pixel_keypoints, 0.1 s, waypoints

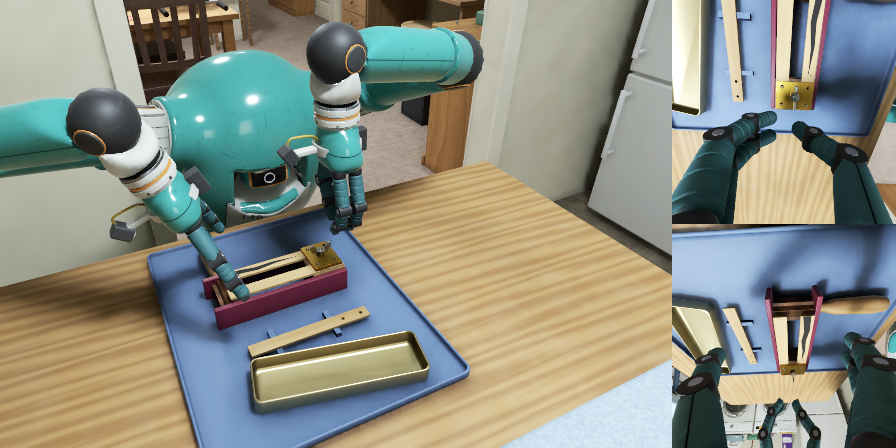R -152 45 688, 39 65 66, -43 -50 75, 126, tips 0 -75 146, 12 74 147, -12 74 147. L 2 -10 741, 1 83 56, -43 -50 75, 16, tips 0 17 146, 12 -16 147, -12 -16 147. Base. Camera 531, -1 -83 -56

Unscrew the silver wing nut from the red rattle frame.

R336460508404596510376510504t500508500i500492500m500492500 L500376501495480501506498501t500500500i500500500m500500500 B499500500
